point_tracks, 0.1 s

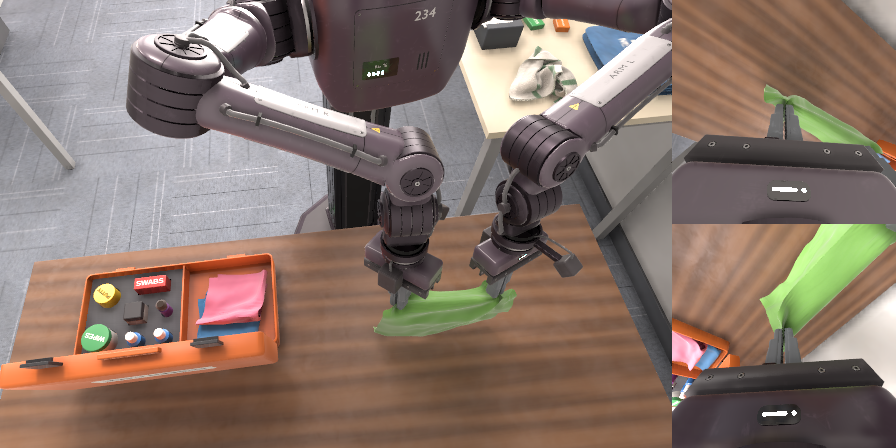R 105 126 761, 5 69 72, 79 42 -45, 3. L 270 108 768, 4 69 72, -85 40 -33, 2. Base. Camera 939, -2 -51 -86
0: (402.3, 252.1, 0.674)
1: (392.3, 295.1, 0.766)
2: (403.9, 301.7, 0.755)
10: (511.5, 239.5, 0.682)
11: (490.0, 289.9, 0.765)
12: (499.7, 284.0, 0.772)
base: (0.000, 0.000, 0.000)

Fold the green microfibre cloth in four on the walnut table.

0: (397.5, 243.7, 0.703)
1: (387.4, 284.6, 0.796)
2: (399.3, 291.6, 0.786)
10: (504.7, 232.5, 0.710)
11: (483.9, 280.4, 0.795)
12: (493.6, 274.6, 0.802)
